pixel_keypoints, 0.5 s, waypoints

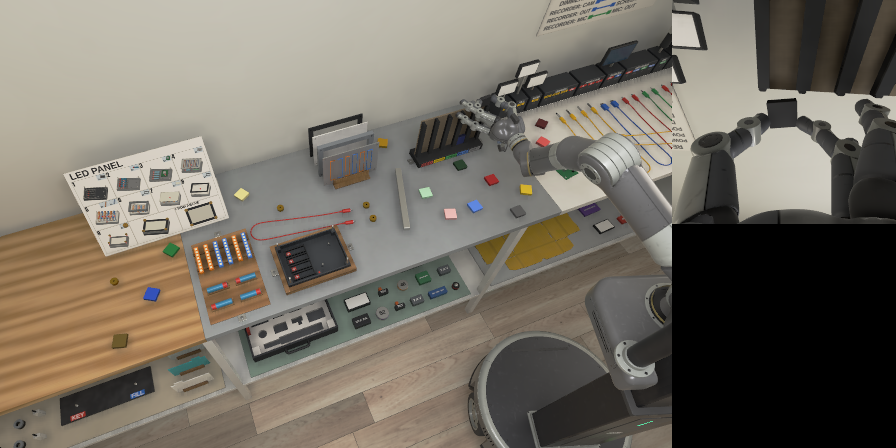R 524 -420 1577, -36 -81 46, -93 31 -19, 35, tips 0 -31 176, 30 100 173, 0 28 178, -30 100 173. Base. Camera 1334, 0 -54 -84

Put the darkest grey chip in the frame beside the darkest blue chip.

R666357508653319507643323508t500506499i500500500m500492498
